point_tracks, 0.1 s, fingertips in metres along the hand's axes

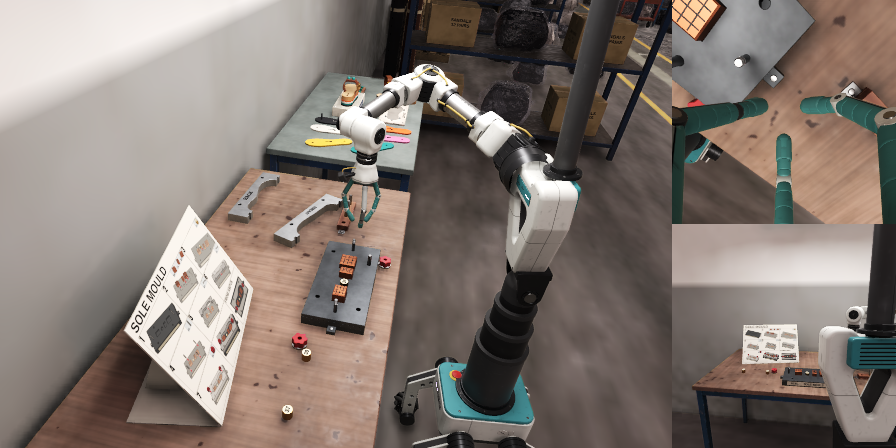R 74 -11 1482, -6 84 54, -3 -54 84, 35, tips 0 -24 200, 21 12 199, -20 12 200. Base. Camera 900, 7 -84 -55
0: (362.5, 185.3, 1.417)
1: (359.5, 224.2, 1.459)
2: (358.2, 214.7, 1.505)
3 thumb: (0.000, -0.024, 0.200)
4 index: (0.021, 0.012, 0.199)
5 middle: (-0.020, 0.012, 0.200)
base: (0.000, 0.000, 0.000)

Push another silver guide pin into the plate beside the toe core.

0: (356.1, 174.9, 1.483)
1: (354.4, 212.2, 1.527)
2: (351.1, 203.3, 1.571)
5 middle: (-0.020, 0.011, 0.200)
